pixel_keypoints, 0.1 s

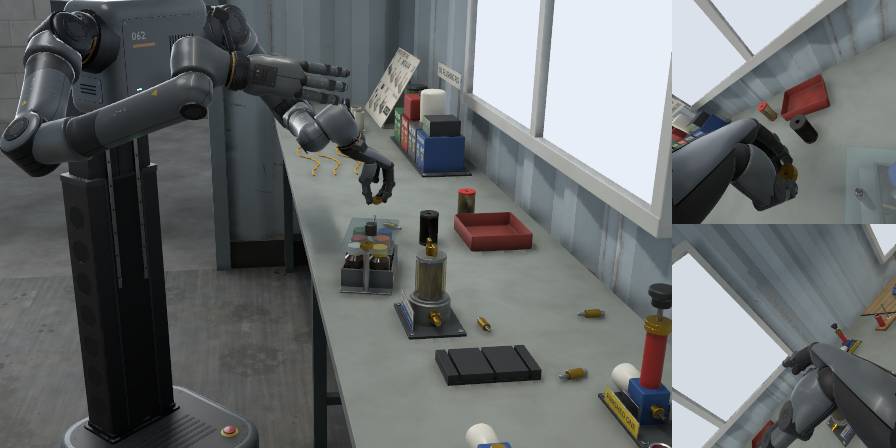R -38 -263 1427, 55 -6 83, 82 25 -52, 96, tips 17 -13 122, 29 106 123, 6 107 125, -18 107 121. L 96 -64 1908, 0 94 33, -82 20 -55, 18, tips 16 -27 123, 25 -63 125, 6 -60 124, -14 -43 56. Base. Camera 692, 0 -94 -33

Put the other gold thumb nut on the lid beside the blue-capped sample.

R436266500 L539388473534465476543463470t504480494i499511496m500508496r500500500
